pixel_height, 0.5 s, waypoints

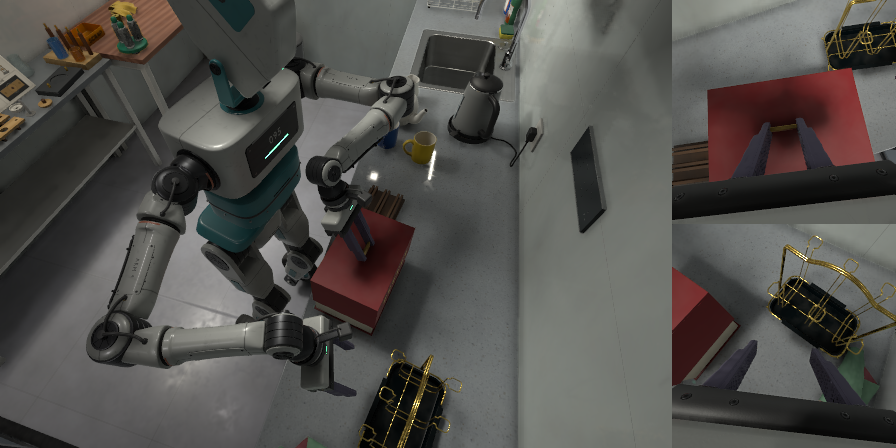R 18 837 206, 43 90 1, 2 1 -100, 86. L 65 798 492, 38 91 -19, -45 0 -89, 41. Base. Camera 1000, -1 81 58, 100 1 0

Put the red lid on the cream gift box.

R348368163 L363257153500500500490
